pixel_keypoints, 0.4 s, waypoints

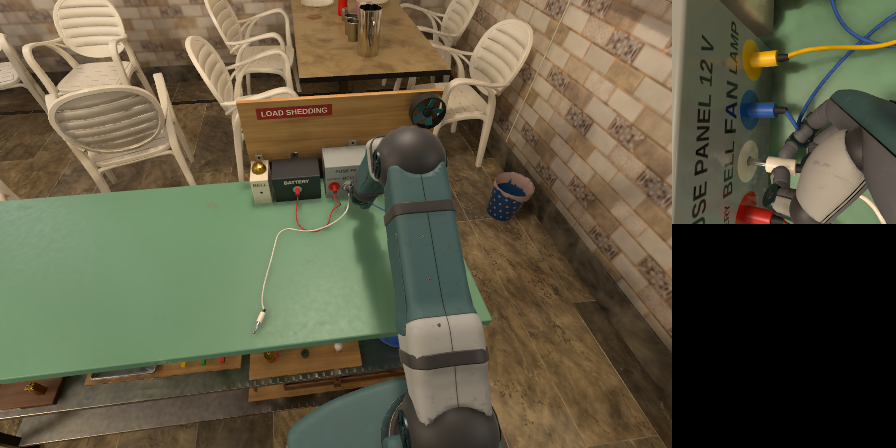R 40 -100 1055, -55 -25 79, 62 51 60, 1, tips 17 35 106, 18 58 109, 7 44 65. Base. Head -15 49. Camera 769, 0 -66 -75

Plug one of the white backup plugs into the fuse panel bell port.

R534457511509445513511448508t505526481i507475480m500501499 B500500500
